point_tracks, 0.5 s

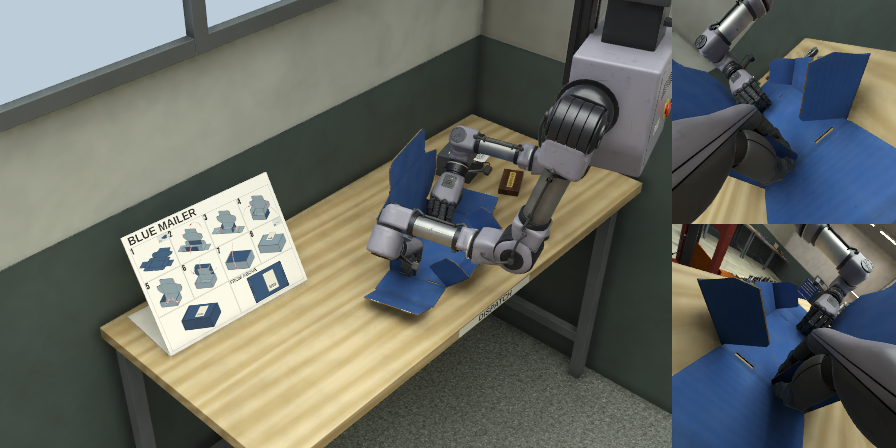R 309 -2 2473, -12 88 46, -39 38 -84, 0, tips 16 40 123, 21 52 125, 5 52 124, -11 52 121, -29 52 109. L 194 121 2300, 5 70 72, -54 62 -57, 0, tips 16 -41 123, 21 -53 126, 5 -53 124, -11 -52 121, -30 -54 109. Base. Camera 1451, -1 -82 -58
0: (453.5, 183.6, 2.418)
1: (446.7, 221.0, 2.481)
2: (444.6, 223.7, 2.464)
3: (0.016, 0.040, 0.123)
4: (0.021, 0.052, 0.125)
5: (0.005, 0.052, 0.124)
6: (-0.011, 0.052, 0.121)
7: (-0.029, 0.052, 0.109)
10: (410.2, 238.0, 2.214)
11: (407.7, 272.1, 2.295)
12: (411.5, 267.1, 2.306)
13: (0.016, -0.041, 0.123)
14: (0.021, -0.053, 0.126)
15: (0.005, -0.053, 0.124)
16: (-0.011, -0.052, 0.121)
17: (-0.030, -0.054, 0.109)
base: (0.000, 0.000, 0.000)

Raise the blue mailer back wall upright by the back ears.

0: (453.3, 183.7, 2.420)
1: (446.8, 221.1, 2.484)
2: (444.7, 223.8, 2.467)
3: (0.020, 0.063, 0.112)
4: (0.020, 0.035, 0.117)
5: (0.005, 0.045, 0.120)
6: (-0.011, 0.049, 0.120)
7: (-0.029, 0.050, 0.108)
10: (410.7, 234.8, 2.213)
11: (408.5, 269.3, 2.292)
12: (412.5, 264.1, 2.304)
13: (0.016, -0.039, 0.123)
14: (0.021, -0.055, 0.126)
15: (0.005, -0.055, 0.125)
16: (-0.011, -0.054, 0.121)
17: (-0.030, -0.056, 0.109)
